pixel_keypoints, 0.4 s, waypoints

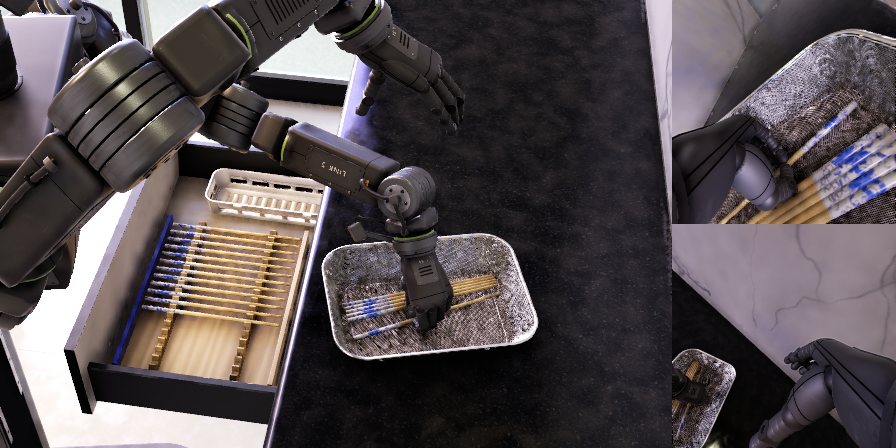R 79 -124 1107, -2 70 71, 99 10 -7, 81, tips 13 -10 103, 18 89 104, 3 90 105, -11 90 102, -24 88 86. L 119 147 1490, -2 69 73, -35 -69 64, 0, tips 14 -31 91, 16 -46 92, 6 -37 62, -8 -34 56, -18 -33 50. Base. Camera 1362, 1 -70 -71

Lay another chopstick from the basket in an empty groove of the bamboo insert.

R579197500 L586555493576627493582643493t501496498i501503497m500500496r500500497l500500498 B500500500
